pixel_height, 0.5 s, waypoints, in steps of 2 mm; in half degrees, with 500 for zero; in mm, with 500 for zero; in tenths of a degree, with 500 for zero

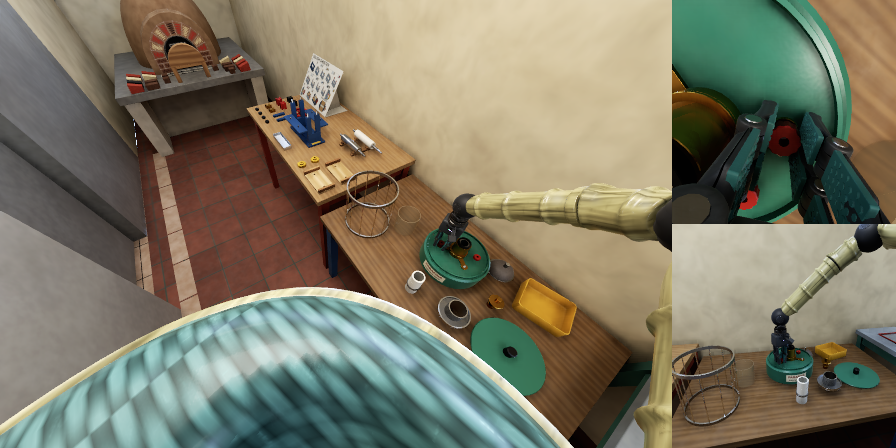R 451 807 517, 0 100 0, -76 0 65, 23. Base. Camera 1621, 0 80 61, 100 0 0

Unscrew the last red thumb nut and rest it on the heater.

R441241408500428501492 B500500500
